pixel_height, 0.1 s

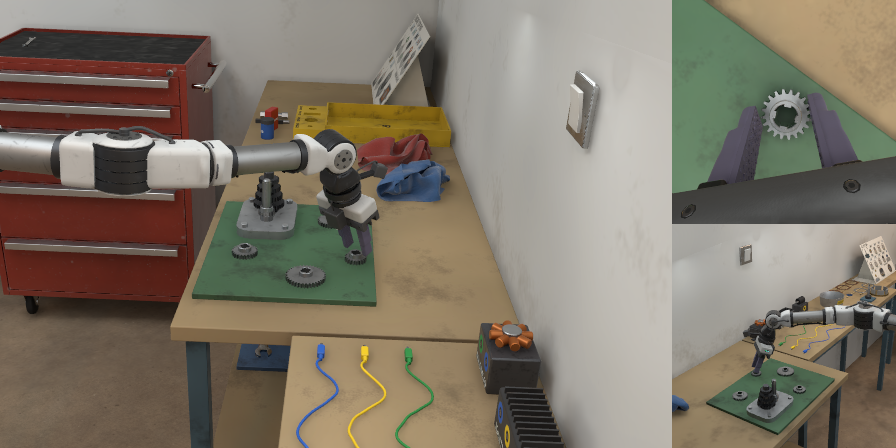R 67 652 1313, 24 93 26, 73 0 -68, 38. Camera 699, 2 42 91, 100 -4 0

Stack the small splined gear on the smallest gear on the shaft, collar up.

R355247039500500500498
